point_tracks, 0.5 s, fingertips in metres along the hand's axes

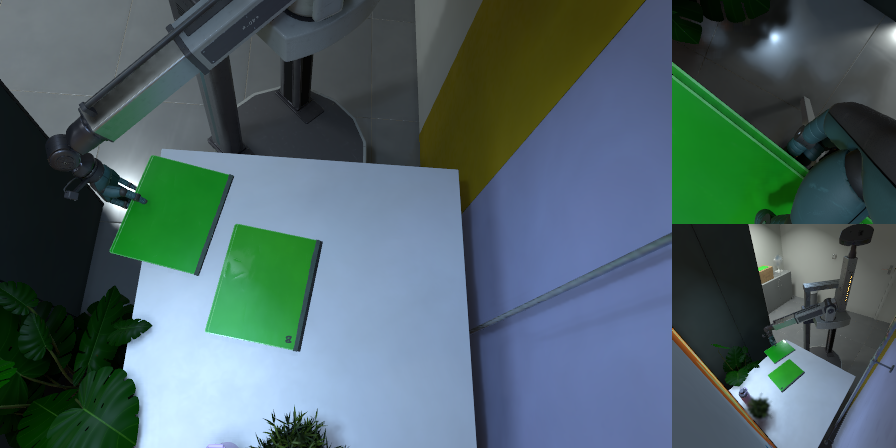R -521 -54 1343, 86 36 37, -47 23 85, 41, tips 15 20 122, 21 75 123, 4 75 123, -12 75 119, -28 77 107. Camera 2030, 9 -36 -93
0: (92.4, 184.9, 1.299)
1: (140.6, 199.5, 1.317)
2: (137.5, 205.5, 1.369)
3 thumb: (0.015, 0.020, 0.122)
4 index: (0.021, 0.075, 0.123)
5 middle: (0.004, 0.075, 0.123)
6 ring: (-0.012, 0.075, 0.119)
7 little: (-0.028, 0.077, 0.107)

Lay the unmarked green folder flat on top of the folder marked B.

0: (92.4, 184.8, 1.299)
1: (140.1, 200.4, 1.325)
2: (137.9, 204.6, 1.361)
3 thumb: (0.015, 0.029, 0.122)
4 index: (0.021, 0.065, 0.123)
5 middle: (0.004, 0.065, 0.123)
6 ring: (-0.012, 0.065, 0.119)
7 little: (-0.027, 0.067, 0.108)
